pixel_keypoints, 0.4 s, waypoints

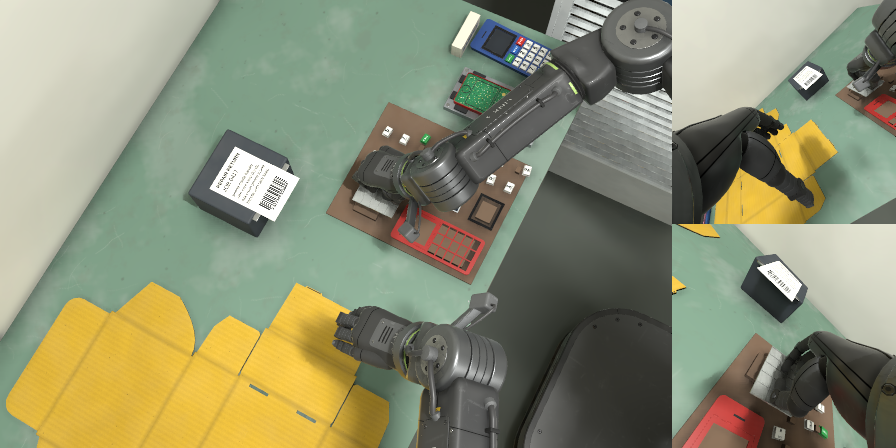R 67 -48 1243, 8 29 95, -84 -50 22, 4, tips 15 27 90, 16 49 92, 5 38 55, -8 35 49, -18 34 44. L 62 139 1002, 10 30 95, 88 43 -22, 81, tips 13 10 103, 18 -89 104, 3 -90 105, -11 -90 102, -24 -88 86. Camera 2010, -9 -30 -95

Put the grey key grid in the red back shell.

R632315500631367502620358500t501504499i500496498m500500500r500500500l500500501 L546639500586695500513639500
